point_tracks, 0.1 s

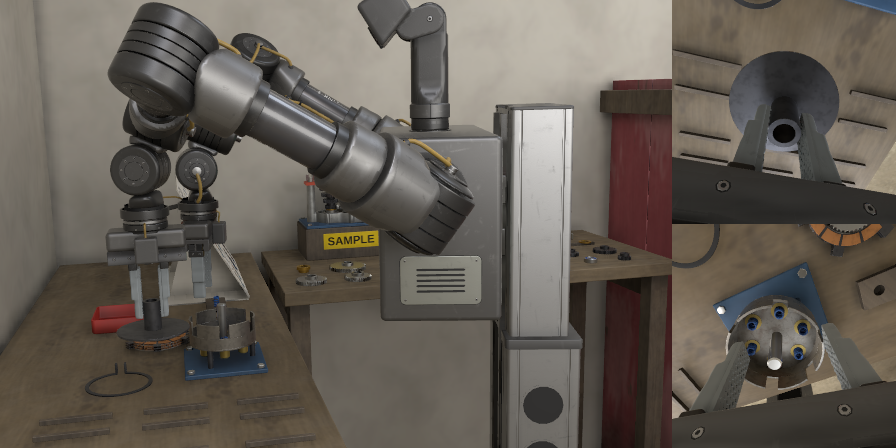R -237 109 1380, 3 98 17, -2 -17 98, 66. L -273 125 1150, 3 98 17, 98 -6 19, 25. Base. Camera 1293, -3 -99 -17
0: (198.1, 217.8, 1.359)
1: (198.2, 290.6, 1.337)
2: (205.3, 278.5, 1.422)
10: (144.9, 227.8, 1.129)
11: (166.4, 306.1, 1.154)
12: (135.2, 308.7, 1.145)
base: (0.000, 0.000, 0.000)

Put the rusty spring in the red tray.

0: (206.4, 214.9, 1.343)
1: (210.4, 288.3, 1.321)
2: (210.2, 276.7, 1.405)
10: (128.0, 232.6, 1.088)
11: (141.2, 314.6, 1.110)
12: (126.8, 315.8, 1.106)
base: (0.000, 0.000, -0.001)
